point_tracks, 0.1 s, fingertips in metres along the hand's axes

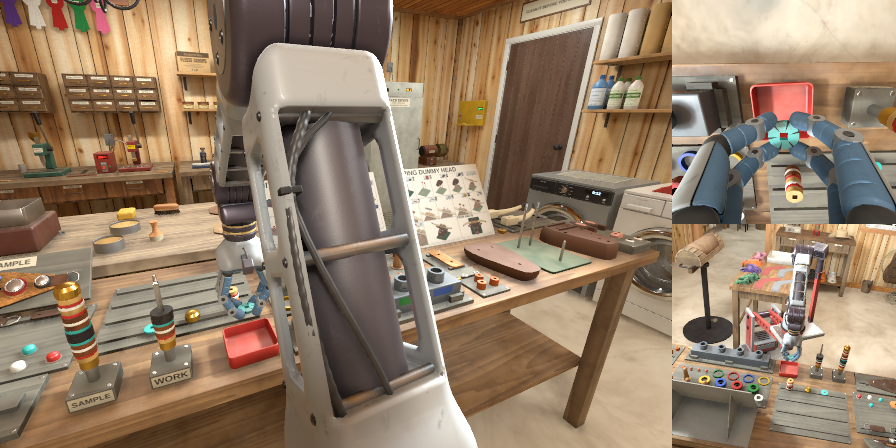R -179 164 645, -1 95 31, -91 13 -40, 12, tips 19 -14 146, 18 14 146, -18 13 145, -18 -13 146. Base. Camera 468, 0 -95 -33
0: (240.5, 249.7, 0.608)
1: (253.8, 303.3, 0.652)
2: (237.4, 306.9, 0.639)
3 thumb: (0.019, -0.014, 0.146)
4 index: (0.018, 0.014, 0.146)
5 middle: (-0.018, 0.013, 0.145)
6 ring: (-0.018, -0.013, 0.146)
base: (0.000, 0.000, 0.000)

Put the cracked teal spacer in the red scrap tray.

0: (242.4, 268.5, 0.619)
1: (252.4, 320.3, 0.662)
2: (242.4, 322.8, 0.654)
3 thumb: (0.018, -0.009, 0.144)
4 index: (0.018, 0.007, 0.143)
5 middle: (-0.018, 0.007, 0.143)
6 ring: (-0.018, -0.006, 0.143)
